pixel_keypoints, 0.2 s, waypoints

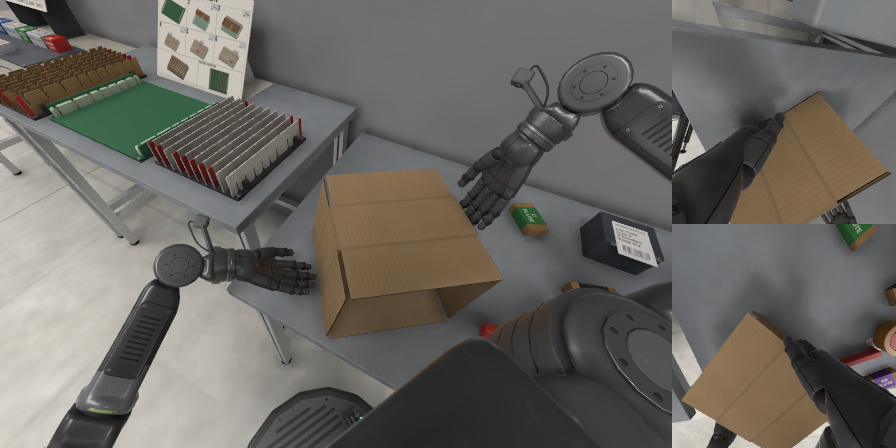R 201 -63 478, -90 38 21, 39 52 76, 30, tips 55 104 74, 27 143 96, 4 154 102, -17 144 99, -40 123 85. L -61 48 536, 93 -36 3, -20 -57 -80, 29, tips 56 -104 74, 26 -141 100, 4 -153 103, -18 -145 97, -40 -123 85. Base. Head -32 46. Camera 560, 5 -64 -77

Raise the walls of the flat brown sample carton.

R684403507t500500500i500500501m500500500r500500500l500500500 L412568504464526503472546511t500500500i500497496m501490486r500500500l500500500 E501500
